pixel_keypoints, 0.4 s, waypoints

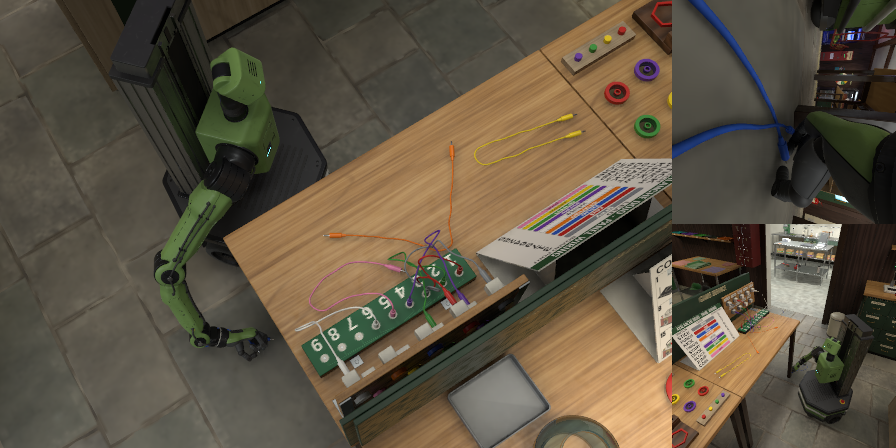R -245 426 2544, 57 76 30, 74 -64 21, 9, tips 18 30 106, 18 64 108, 7 43 75, -10 40 66. Base. Camera 2512, -6 -36 -93

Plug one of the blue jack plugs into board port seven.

R398646503416692503425680503t500500500i499499500m500500500r500500500 B500500500
